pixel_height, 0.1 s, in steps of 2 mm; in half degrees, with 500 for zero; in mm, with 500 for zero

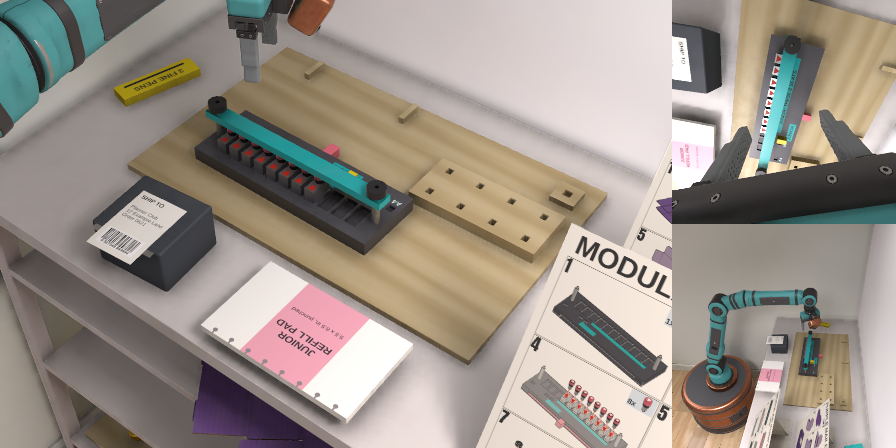R -107 780 1095, 0 100 0, 21 0 98, 80. Camera 1820, -1 71 70, 100 1 0

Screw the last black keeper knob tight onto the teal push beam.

done
